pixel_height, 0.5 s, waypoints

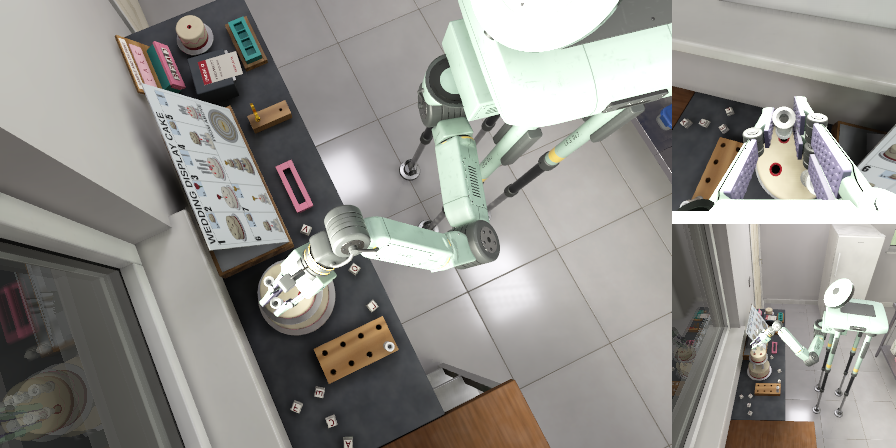R -123 957 45, -57 68 -46, -63 0 77, 21. Base. Camera 1287, 0 98 21, 100 0 0

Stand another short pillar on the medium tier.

R277302312500500500491 B500500500
